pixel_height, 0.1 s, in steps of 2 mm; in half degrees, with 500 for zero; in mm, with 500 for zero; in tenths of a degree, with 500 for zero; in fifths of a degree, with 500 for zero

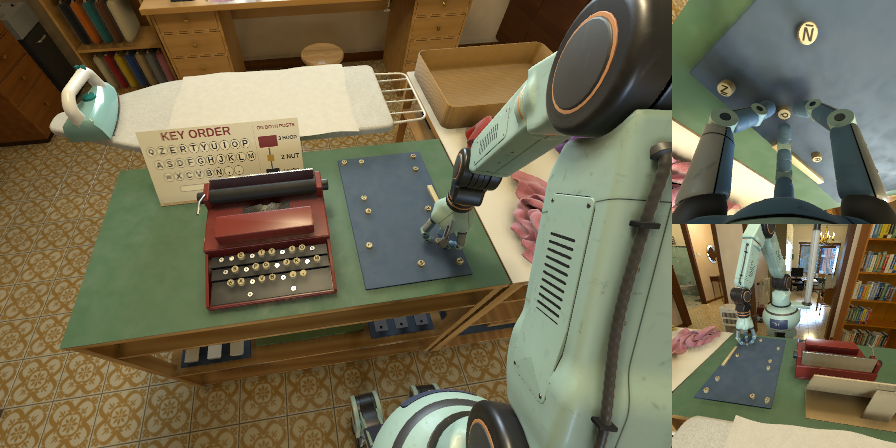R 267 666 401, 0 100 0, -55 0 84, 24, tips 0 -20 147, 17 10 147, -17 10 146. Base. Head -8 56. Camera 1515, 0 83 56, 100 0 0

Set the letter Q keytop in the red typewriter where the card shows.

R438238423500500500499t500500500i500500500m499500501 B500500500 E500499
